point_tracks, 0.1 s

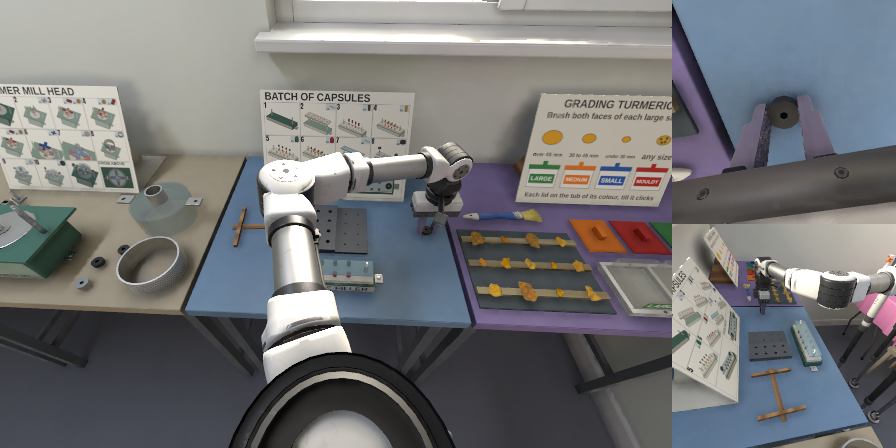R 247 14 764, 0 65 76, -100 1 0, 26. Base. Camera 604, 0 -65 -76
0: (437.4, 196.4, 0.673)
1: (433.8, 228.1, 0.764)
2: (417.0, 228.2, 0.764)
base: (0.000, 0.000, 0.000)

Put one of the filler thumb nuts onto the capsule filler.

0: (437.7, 195.8, 0.672)
1: (431.8, 227.6, 0.763)
2: (419.4, 227.7, 0.763)
